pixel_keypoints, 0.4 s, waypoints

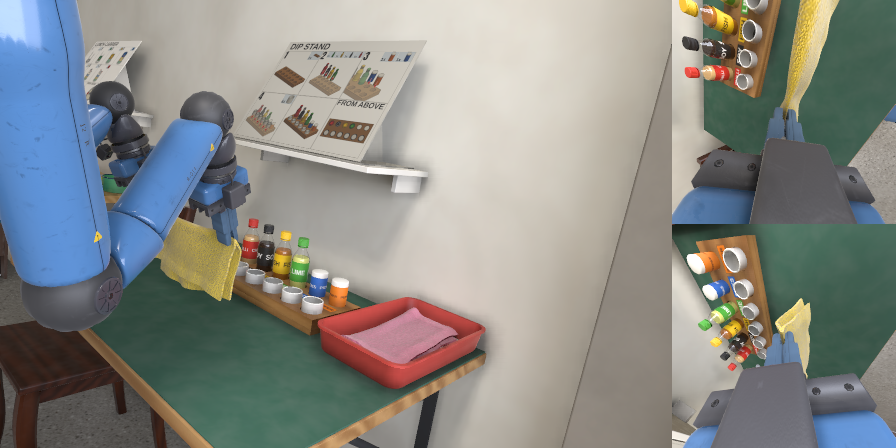R -194 20 852, 1 82 57, -59 46 -66, 5. L -359 -28 969, 22 87 43, -59 48 -65, 6. Base. Camera 384, 15 -97 -19

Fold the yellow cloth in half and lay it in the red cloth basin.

R407434437425522441417531444 L314399444335492437348480443 B500500500
